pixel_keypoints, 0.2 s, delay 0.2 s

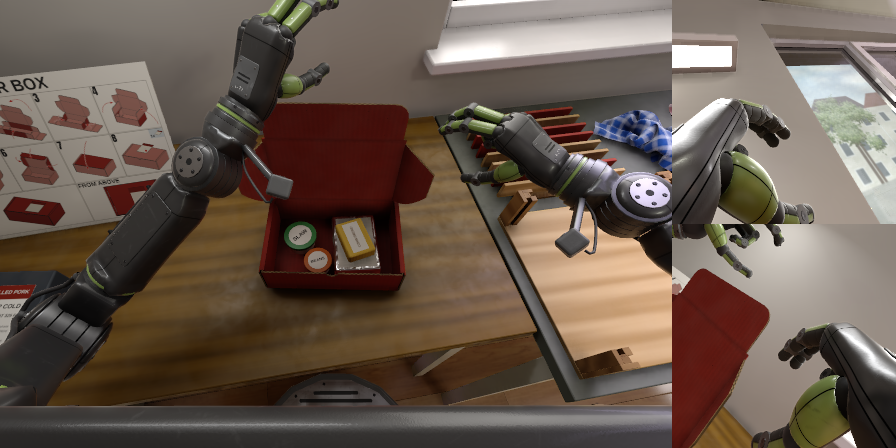R 194 -112 512, -56 -9 83, -47 -78 -40, 75, tips 15 1 125, 24 92 125, 6 91 125, -10 40 66, -21 39 60. L -17 -238 416, 63 -59 50, -7 60 79, 68, tips 15 -5 124, 24 -88 125, 7 -88 125, -10 -40 66, -22 -39 60. Base. Head 0 57. Camera 1407, 0 -54 -84

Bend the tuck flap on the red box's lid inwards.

R703380499630429498612354501t500500500i500500500m500500500r500500500l500500500 L418354547486329526484236524t500500500i500500500m500500500r500500500l500500500 B500500500
